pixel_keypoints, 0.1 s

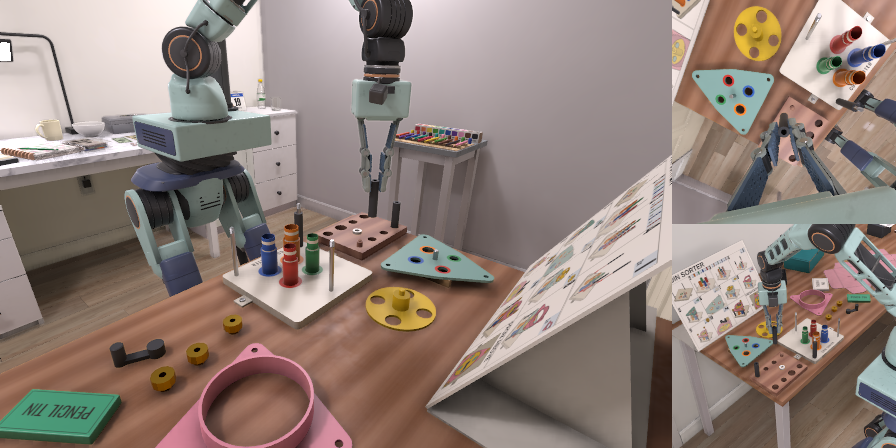R 76 -85 718, -2 91 41, -99 2 -11, 17. Base. Camera 1153, 2 -91 -40

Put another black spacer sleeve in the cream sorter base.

R530327417535429423517430423 B500500500
